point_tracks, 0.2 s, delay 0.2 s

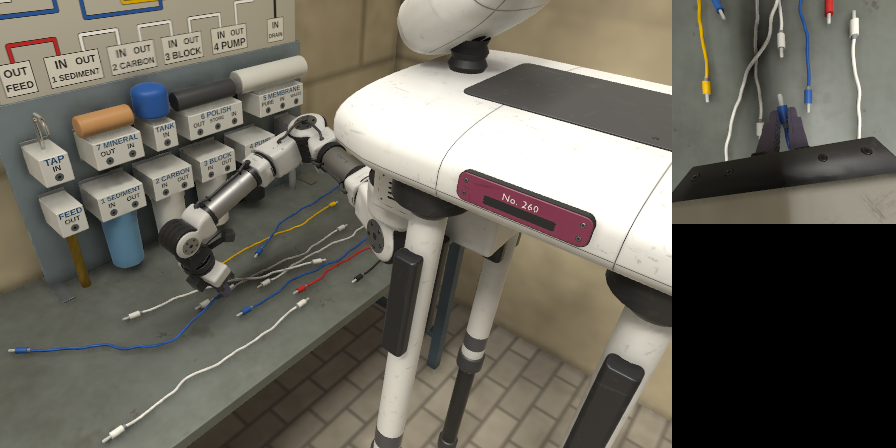R -265 154 1177, 20 56 80, 84 32 -44, 12. Base. Camera 855, 3 -83 -55
0: (200.7, 263.4, 1.081)
1: (217.0, 286.2, 1.184)
2: (227.2, 291.4, 1.170)
base: (0.000, 0.000, 0.000)

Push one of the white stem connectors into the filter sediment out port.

0: (204.0, 282.1, 1.105)
1: (221.5, 304.1, 1.205)
2: (227.8, 307.4, 1.196)
